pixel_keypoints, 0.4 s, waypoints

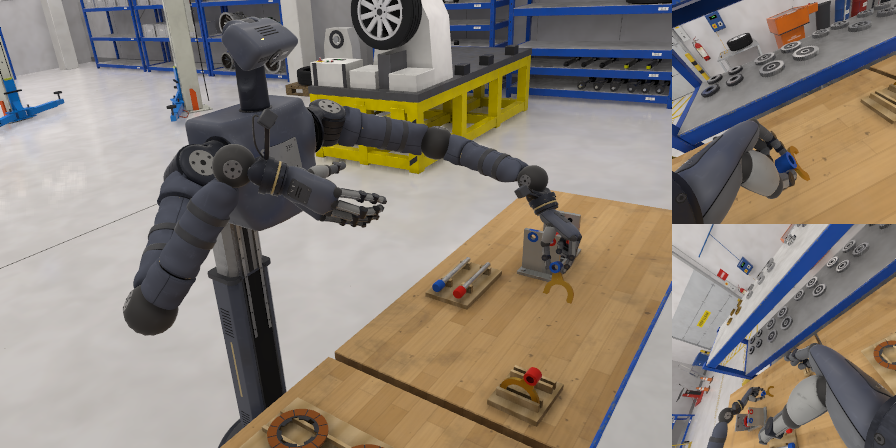R 41 -71 1004, 77 -13 63, 56 61 -56, 96, tips 15 -12 123, 21 106 124, 4 106 125, -13 107 122, -28 104 102. L 536 102 1372, -14 97 18, -75 -22 62, 10, tips 16 -30 124, 15 -65 125, 7 -45 65, -10 -42 58, -22 -41 52. Base. Camera 827, -8 -91 -41

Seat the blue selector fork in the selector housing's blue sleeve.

R469448500504412500542467500t500500500 L729446487714517486722520491t502486496i502515496m500499498r500499499l500500499 B500500500
